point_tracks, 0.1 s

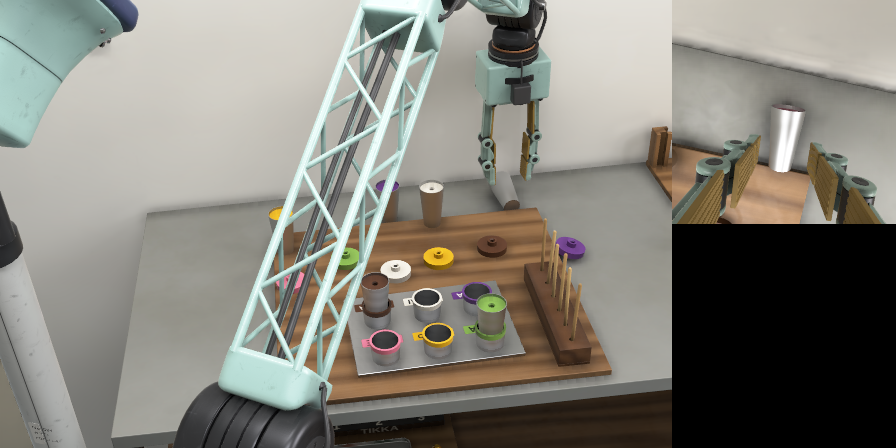R 336 -109 1809, 7 82 57, 99 -15 9, 58. Base. Camera 1047, -7 -82 -57
0: (509.6, 112.7, 1.740)
1: (487.9, 170.0, 1.805)
2: (526.5, 164.4, 1.812)
base: (0.000, 0.000, 0.000)

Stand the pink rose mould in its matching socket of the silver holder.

0: (508.9, 118.6, 1.748)
1: (487.4, 175.5, 1.813)
2: (525.8, 169.9, 1.820)
